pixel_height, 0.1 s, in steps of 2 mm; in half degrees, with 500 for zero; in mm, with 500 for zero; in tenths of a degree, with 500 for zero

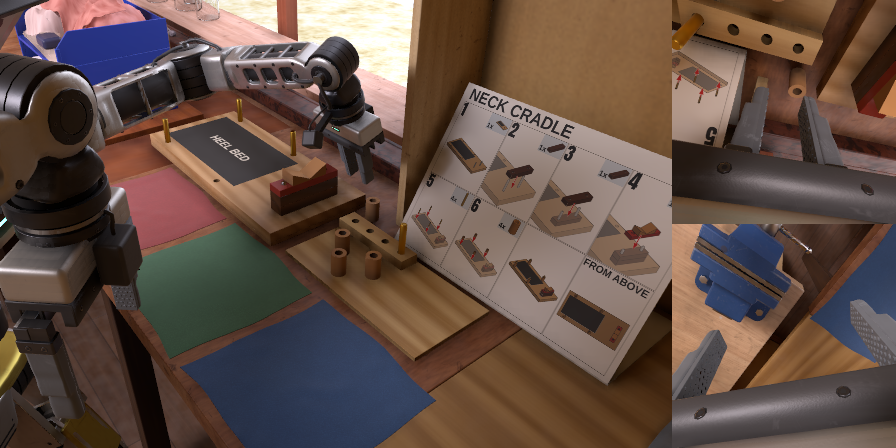R -191 362 358, 0 100 0, 8 0 100, 110. L 45 492 896, 22 95 20, -66 0 76, 28. Base. Camera 1517, 1 56 83, 100 -1 0

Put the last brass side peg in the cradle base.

R099344578 L377182510499502501500 B500500500
